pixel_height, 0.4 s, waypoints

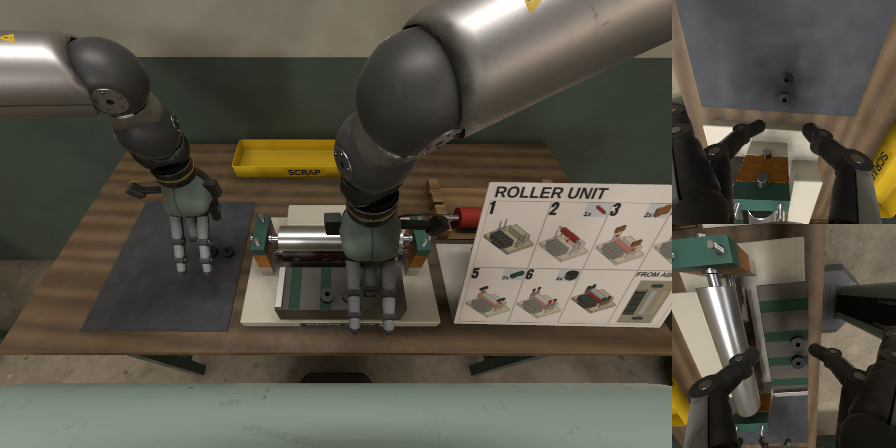R 50 403 202, 6 100 0, 0 0 -100, 57, tips 0 -38 145, 23 103 129, 0 37 147, -23 101 131. L -252 463 317, -1 100 0, 0 0 100, 42, tips 0 31 145, 23 -103 129, 0 -29 147, -23 -102 129. Base. Head 0 55. Camera 558, 0 82 57, 100 0 0

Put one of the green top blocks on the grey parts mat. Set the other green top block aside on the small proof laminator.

R400230164500500484532t500484500i500500500m500515500r500503497 L216210157499500500521t500512500i500501500m500489500r500500500 B500500500
